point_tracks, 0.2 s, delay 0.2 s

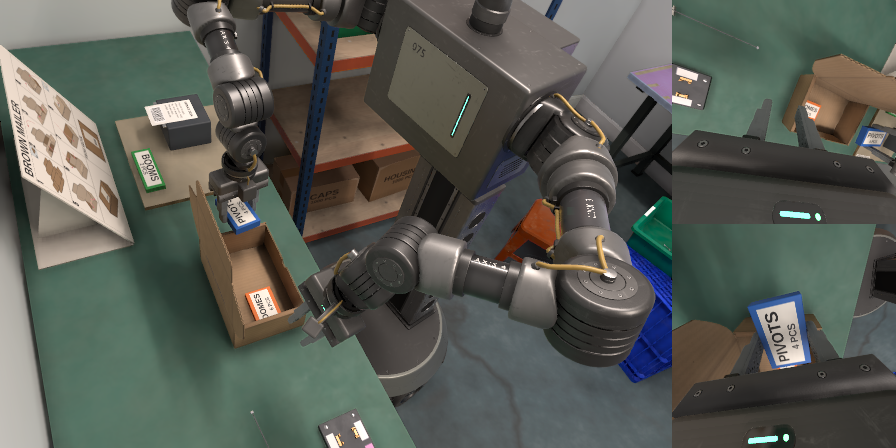R -210 -28 1104, -17 63 76, 81 -35 48, 58. L -58 179 883, -53 50 68, -50 -84 22, 34. Camera 973, 16 -63 -76
0: (238.5, 170.0, 1.014)
1: (220.1, 216.1, 1.086)
2: (252.7, 203.8, 1.123)
10: (338.9, 299.5, 0.802)
11: (293.4, 313.9, 0.889)
12: (308.7, 341.5, 0.877)

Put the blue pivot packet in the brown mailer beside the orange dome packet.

0: (250.4, 214.0, 0.998)
1: (231.0, 255.6, 1.075)
2: (265.4, 246.0, 1.104)
10: (339.3, 299.3, 0.802)
11: (293.7, 313.7, 0.889)
12: (309.0, 341.3, 0.877)
